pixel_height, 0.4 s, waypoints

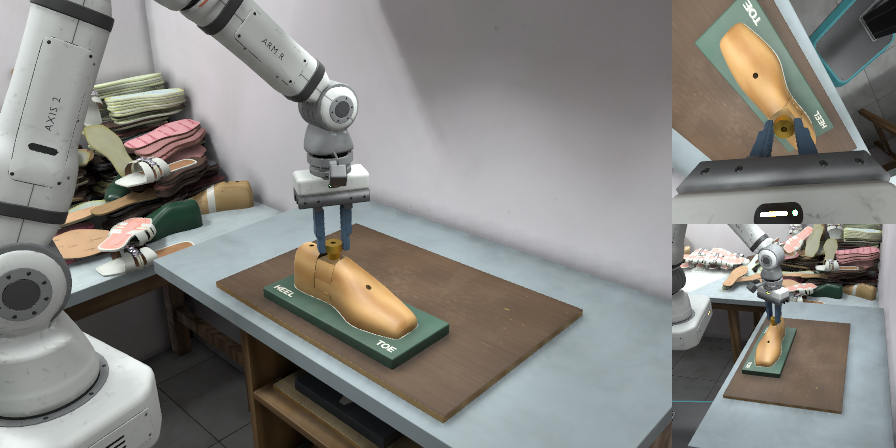R -20 440 934, 0 100 0, -97 0 -23, 29. Camera 568, -1 40 92, 100 4 0

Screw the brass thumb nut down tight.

R332242128500609500471
